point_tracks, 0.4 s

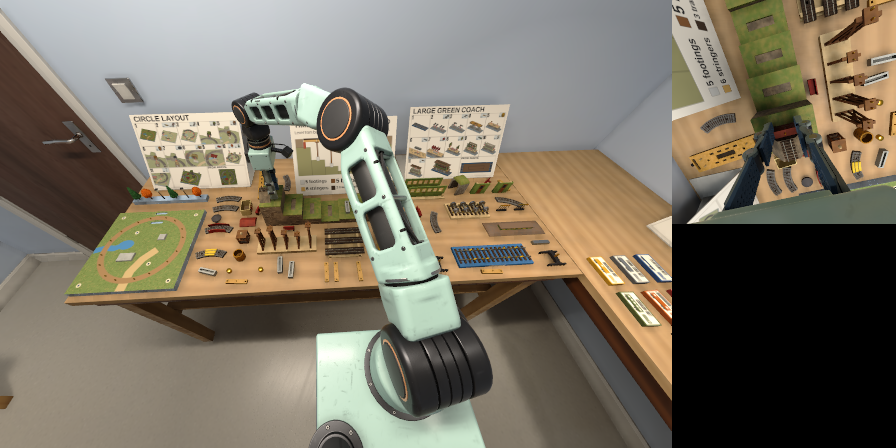R -221 -123 800, 0 61 79, 6 79 -61, 35. Base. Camera 699, 0 -61 -79
0: (264.6, 160.6, 0.704)
1: (273.8, 183.1, 0.816)
2: (272.1, 193.9, 0.783)
base: (0.000, 0.000, 0.000)

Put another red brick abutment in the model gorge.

0: (264.6, 160.6, 0.704)
1: (274.0, 181.8, 0.821)
2: (271.9, 195.4, 0.779)
